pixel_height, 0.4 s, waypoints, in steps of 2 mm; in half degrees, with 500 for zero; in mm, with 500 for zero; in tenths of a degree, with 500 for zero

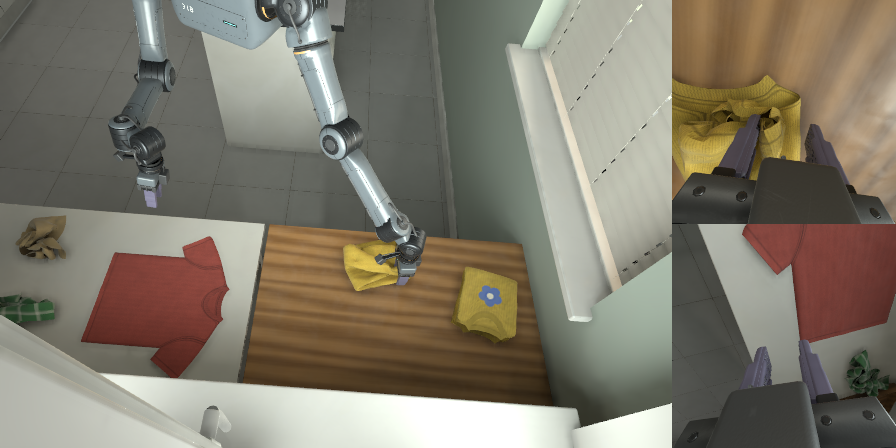R -488 1083 760, -17 97 -17, -3 -18 -98, 34. L 273 1283 628, 0 100 0, 4 0 -100, 53. Base. Camera 2093, 4 84 53, 100 -5 0

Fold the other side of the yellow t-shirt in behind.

R153197505 L399270412
